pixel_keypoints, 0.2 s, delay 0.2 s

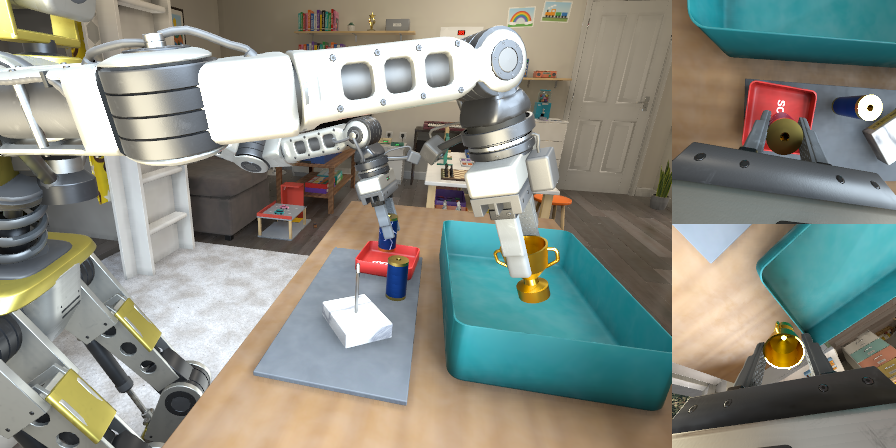R 213 32 452, 34 89 30, 55 -45 70, 48. L 117 11 844, 30 94 19, -39 30 -87, 37. Base. Camera 384, 2 -94 -33

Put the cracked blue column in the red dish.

R664392499680561507692523492 L538427501551514507557503496 B500500500
